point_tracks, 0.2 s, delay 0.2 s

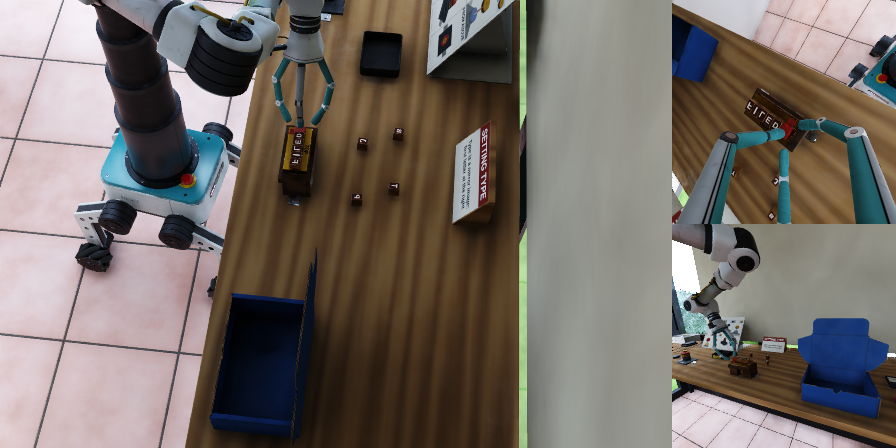R -72 -210 1792, -6 82 57, 9 -57 82, 32, tips 0 -5 199, 27 15 199, -26 15 200. Base. Camera 1568, 2 -49 -87
0: (302.1, 67.0, 1.723)
1: (298.3, 126.8, 1.771)
2: (301.3, 114.9, 1.813)
3: (0.000, -0.005, 0.199)
4: (0.027, 0.015, 0.199)
5: (-0.026, 0.015, 0.200)
base: (0.000, 0.000, 0.000)

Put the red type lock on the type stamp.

0: (302.4, 71.1, 1.733)
1: (298.6, 130.5, 1.780)
2: (301.6, 118.4, 1.824)
3: (0.000, -0.006, 0.199)
4: (0.027, 0.016, 0.200)
5: (-0.027, 0.015, 0.200)
